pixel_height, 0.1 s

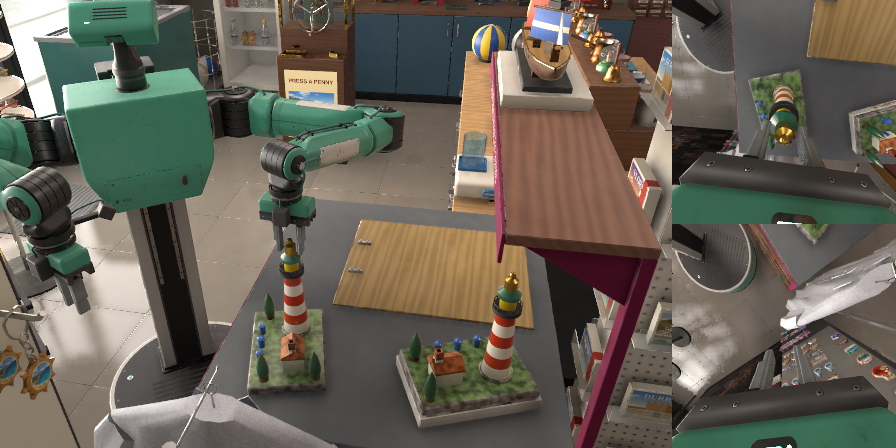R -458 617 749, 1 100 0, 80 -1 -61, 28. L -115 694 1018, 0 100 -1, 95 0 -30, 38. Base. Camera 954, -1 53 85, 100 2 0

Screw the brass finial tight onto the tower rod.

R075301337 L289246260500467500500 B500500500
